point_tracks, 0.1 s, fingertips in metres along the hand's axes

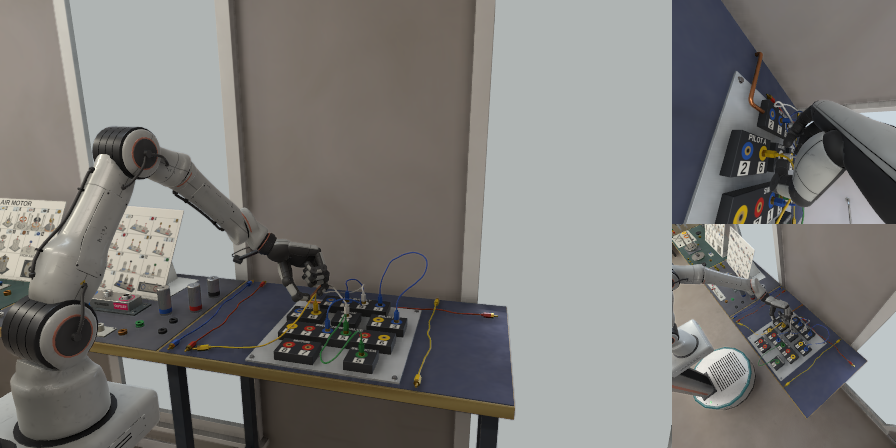R -56 209 1367, 46 86 -22, 72 -21 66, 13, tips 25 42 155, 25 92 156, 9 61 103, -14 57 92, -31 57 80. Base. Camera 1477, -2 -97 -26
0: (296.1, 260.0, 1.394)
1: (310.6, 299.4, 1.356)
2: (319.2, 295.7, 1.378)
3 thumb: (0.025, 0.042, 0.155)
4 index: (0.025, 0.092, 0.156)
5 middle: (0.009, 0.061, 0.103)
6 ring: (-0.014, 0.057, 0.092)
7 little: (-0.031, 0.057, 0.080)
base: (0.000, 0.000, 0.000)

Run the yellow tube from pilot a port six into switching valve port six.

0: (291.8, 248.9, 1.381)
1: (309.0, 288.0, 1.356)
2: (316.9, 283.6, 1.378)
4 index: (0.024, 0.090, 0.156)
5 middle: (0.009, 0.061, 0.105)
6 ring: (-0.014, 0.057, 0.094)
7 little: (-0.031, 0.057, 0.082)
